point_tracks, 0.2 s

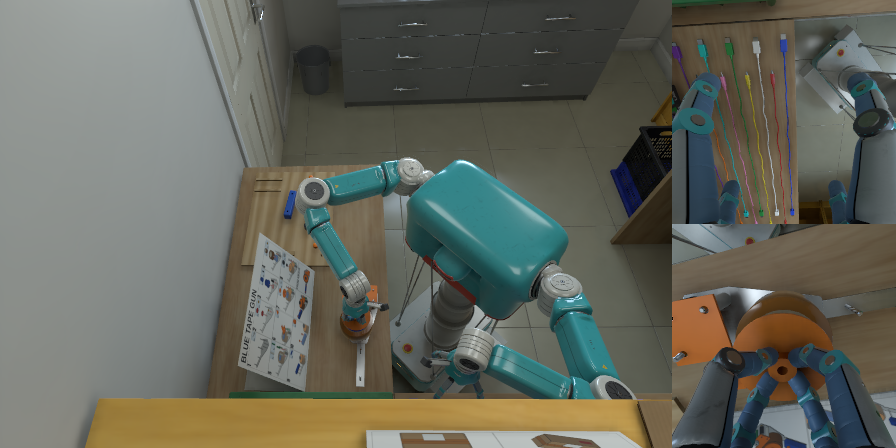R 64 289 1451, 5 54 84, -85 46 -25, 17, tips 0 -16 123, 14 0 123, 0 14 123, -16 0 123. L 300 379 1136, 5 55 83, -66 -61 44, 126, tips 0 73 123, 73 0 123, 0 -73 123, -73 0 123. Camera 1476, -5 -55 -83
0: (354.5, 298.8, 1.351)
1: (360.0, 311.2, 1.456)
2: (350.2, 317.2, 1.447)
3: (0.000, -0.016, 0.123)
4: (0.014, 0.000, 0.123)
5: (0.000, 0.014, 0.123)
6: (-0.016, 0.000, 0.123)
10: (465.1, 361.4, 1.036)
11: (433.9, 354.0, 1.168)
12: (479.4, 398.8, 1.104)
13: (0.000, 0.073, 0.123)
14: (0.073, 0.000, 0.123)
15: (0.000, -0.073, 0.123)
16: (-0.073, 0.000, 0.123)

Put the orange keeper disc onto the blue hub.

0: (354.7, 299.3, 1.354)
1: (358.2, 312.8, 1.457)
2: (352.4, 316.4, 1.451)
3: (0.000, -0.005, 0.117)
4: (0.001, 0.002, 0.117)
5: (0.002, -0.001, 0.114)
6: (-0.001, 0.002, 0.116)
10: (465.1, 361.4, 1.036)
11: (433.9, 353.9, 1.169)
12: (479.4, 398.8, 1.104)
